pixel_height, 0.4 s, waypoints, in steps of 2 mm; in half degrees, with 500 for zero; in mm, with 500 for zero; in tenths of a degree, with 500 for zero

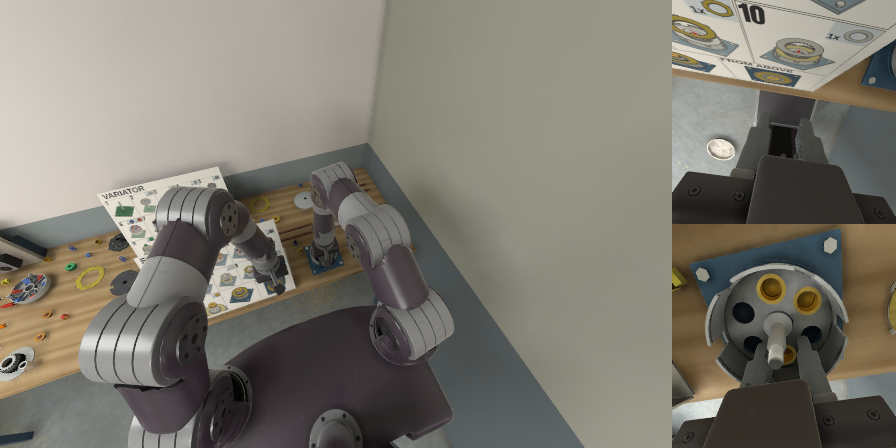R -41 867 434, 0 100 0, 94 0 33, 29. L -199 771 300, 0 100 0, 94 0 33, 29. Base. Camera 1754, 0 82 57, 100 0 0

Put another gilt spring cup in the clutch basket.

R323248480500500500500 L248295514500500500500 B500500500
